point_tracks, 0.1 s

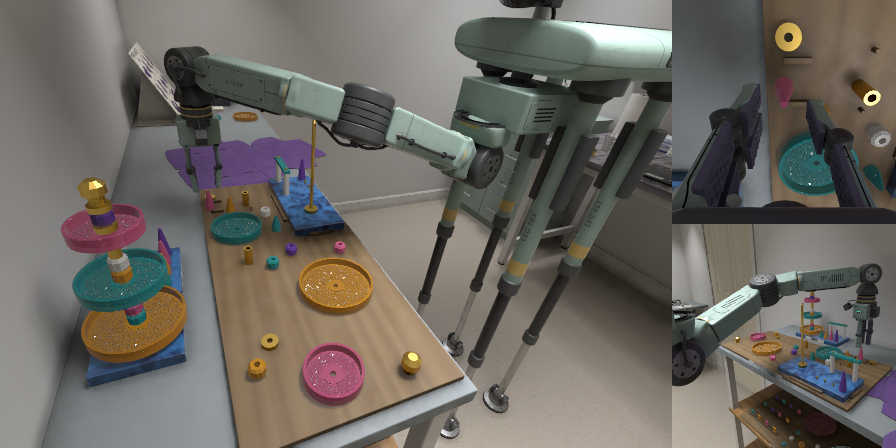R -304 -103 799, -7 84 53, 93 -15 35, 38. Base. Camera 450, 7 -84 -53
0: (198.0, 128.6, 0.735)
1: (192.1, 180.4, 0.789)
2: (218.2, 178.0, 0.809)
base: (0.000, 0.000, 0.000)

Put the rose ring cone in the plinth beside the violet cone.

0: (198.3, 130.8, 0.738)
1: (192.5, 182.4, 0.792)
2: (218.4, 179.9, 0.812)
